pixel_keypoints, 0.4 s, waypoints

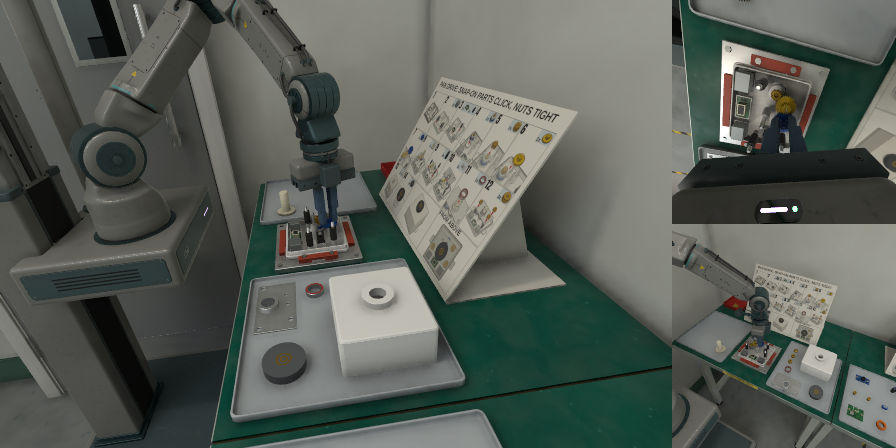R -16 -15 714, 9 88 46, 90 -27 34, 12. Base. Camera 376, -9 -88 -47

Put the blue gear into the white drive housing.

R485399502481493498502484505 B500500500
